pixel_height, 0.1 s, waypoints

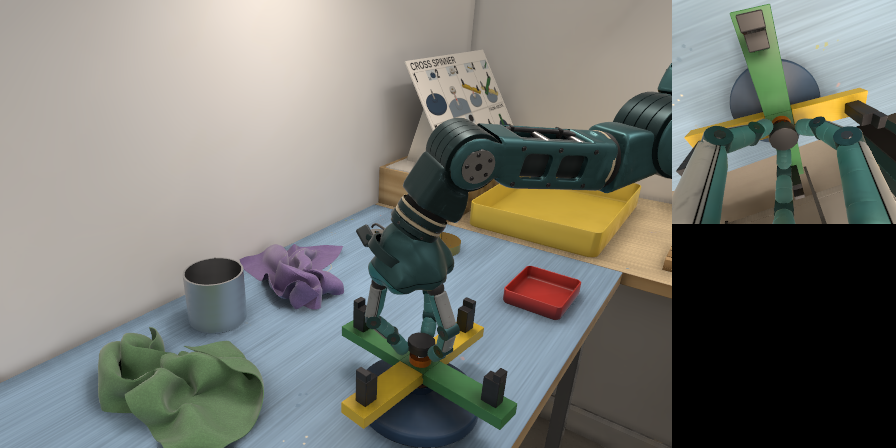R 106 389 540, 17 99 0, 98 -17 4, 32, tips 0 -24 152, 21 12 152, -22 12 152. Camera 487, 0 39 92, 100 0 0

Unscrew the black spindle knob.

R420339099500524499505t500497500i502501500m498501500
